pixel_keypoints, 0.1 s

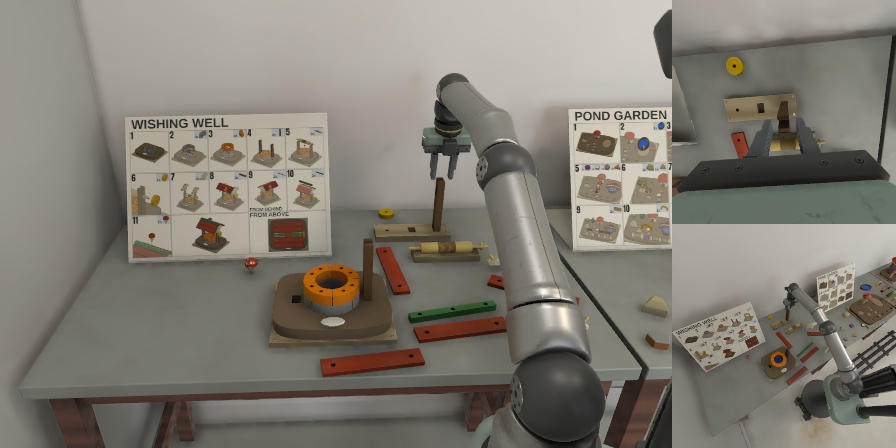R 269 -128 1340, 0 80 60, 100 -2 3, 33. Camera 1611, -1 -88 -48

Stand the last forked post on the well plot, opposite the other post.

R608376512
